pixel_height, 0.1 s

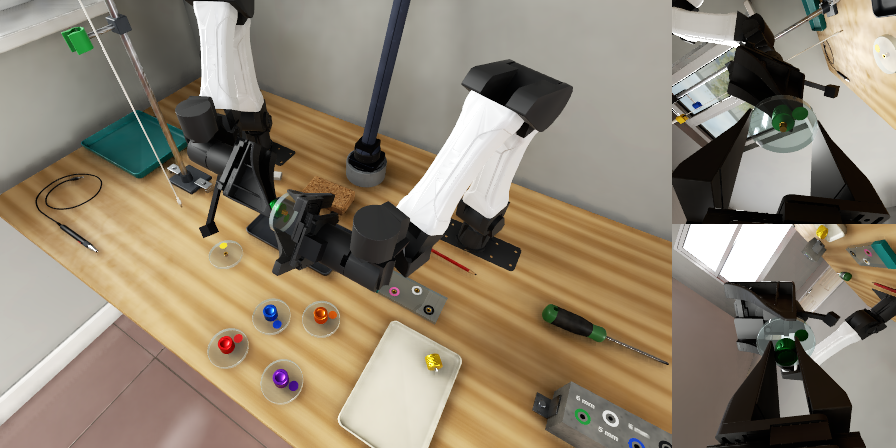R -113 453 399, 83 -1 -56, 36 77 52, 24. L -82 448 393, -84 -2 54, -35 78 -53, 69. Camera 634, 0 77 64, 100 1 0

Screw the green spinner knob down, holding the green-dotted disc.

R270211179542499472497 L286213185457500528490
